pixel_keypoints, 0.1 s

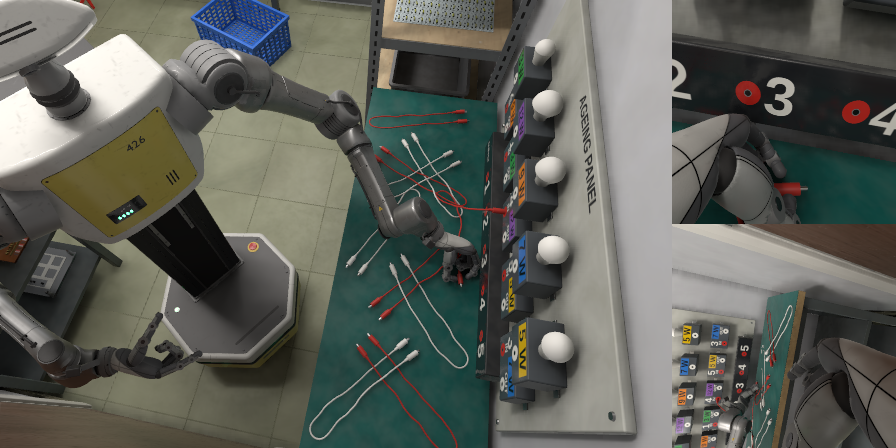R -359 256 932, 72 -69 7, 67 72 18, 74, tips 9 -10 133, 17 112 134, 7 47 80, -10 43 71. L 336 149 1107, 16 92 37, -98 20 -7, 10, tips 17 -32 122, 18 -70 124, 7 -47 80, -11 -43 71. Base. Camera 1868, -2 -45 -90

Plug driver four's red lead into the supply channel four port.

R302724500325644499358689501t500500500m500500500r500500500 L621521502619583502627580501t500496500i500504500m500500500r500501500 B500500500
